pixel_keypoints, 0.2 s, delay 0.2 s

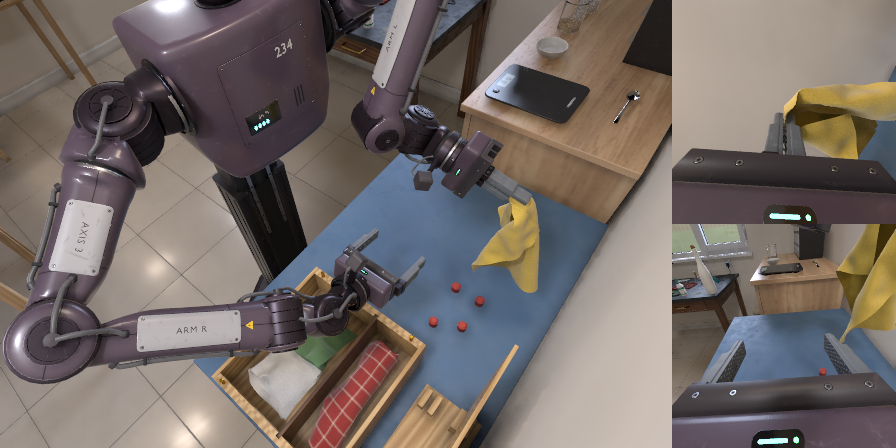R 115 49 786, 65 -49 58, 76 48 -45, 99. L 301 -42 663, 80 57 -16, -14 44 89, 2. Base. Camera 901, -10 -59 -80

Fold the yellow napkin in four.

R520589500 L620401500680464497685458503 B500500500
